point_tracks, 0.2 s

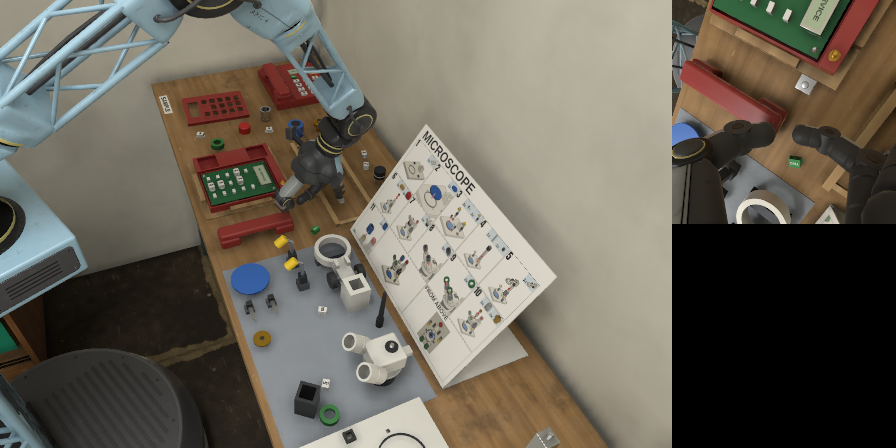R -94 -45 1253, -44 63 64, 62 -31 72, 17, tips 0 -21 158, 30 125 157, 0 19 160, -30 125 156. Base. Camera 933, 5 -69 -72
0: (315.2, 166.0, 1.175)
1: (287.7, 205.3, 1.239)
2: (298.7, 200.6, 1.266)
3: (0.000, -0.021, 0.158)
4: (0.030, 0.125, 0.157)
5: (0.000, 0.019, 0.160)
6: (-0.030, 0.125, 0.156)
base: (0.000, 0.000, 0.000)

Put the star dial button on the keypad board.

0: (313.1, 165.4, 1.180)
1: (285.1, 204.5, 1.243)
2: (295.9, 200.1, 1.269)
6: (-0.030, 0.121, 0.160)
